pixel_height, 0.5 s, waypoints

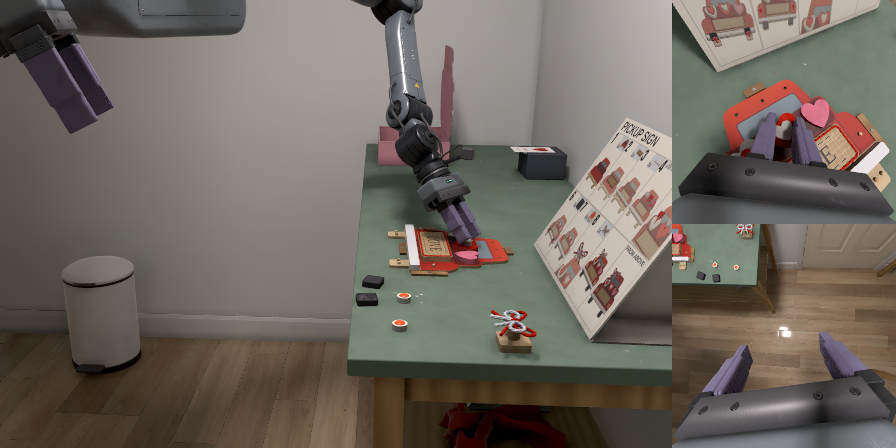R -248 95 687, 43 90 6, 16 -1 -99, 94. L 261 419 1277, 46 76 -46, -71 0 -71, 25. Camera 456, 0 30 95, 100 0 0

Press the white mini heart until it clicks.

L467232039500500500490
